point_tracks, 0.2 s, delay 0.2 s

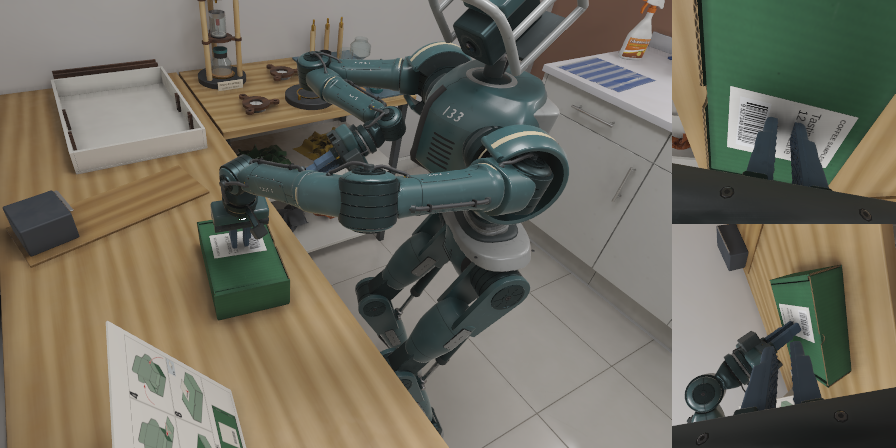R -53 -113 1061, -84 54 4, 41 58 70, 14. L -212 38 1038, -16 62 77, -93 16 -32, 15. Base. Camera 1614, 7 -77 -64
0: (356.3, 144.2, 1.056)
1: (308.1, 168.2, 1.049)
2: (314.8, 178.1, 1.073)
10: (239.1, 204.7, 0.946)
11: (231.2, 241.4, 1.032)
12: (246.8, 238.7, 1.043)
base: (0.000, 0.000, 0.000)

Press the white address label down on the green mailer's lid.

0: (356.0, 144.2, 1.056)
1: (307.8, 168.2, 1.049)
2: (314.5, 178.1, 1.073)
10: (255.4, 202.4, 0.956)
11: (247.3, 238.7, 1.044)
12: (262.5, 235.9, 1.054)
